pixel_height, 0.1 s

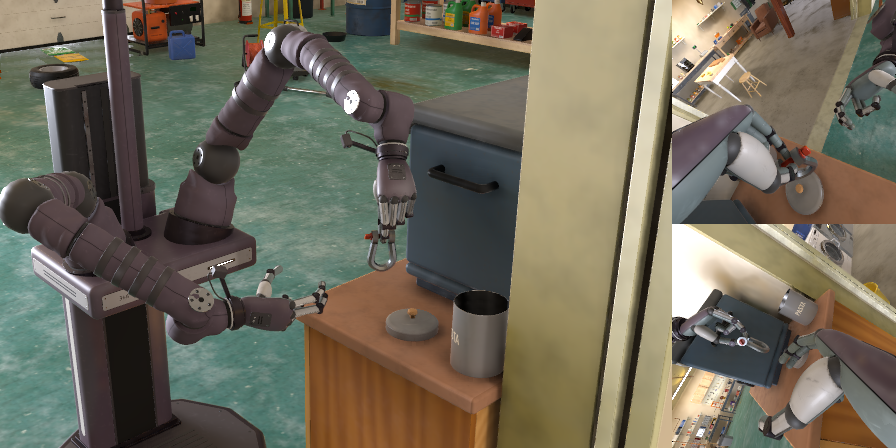R -72 778 1604, 45 -10 89, 88 22 -42, 81, tips 15 -6 140, 23 90 141, 6 90 141, -9 32 70, -23 32 63. L 96 695 1640, -5 100 5, -9 -5 99, 0, tips 15 -32 140, 14 -51 141, 7 -37 66, -9 -36 58, -23 -35 52. Camera 912, 0 38 93, 100 0 0

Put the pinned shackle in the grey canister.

R286286131496506507501t500500500i500500500m500500500r500500500l500500500 L403236225496481497500t501491497i502510496m500500500r500499499l500499500
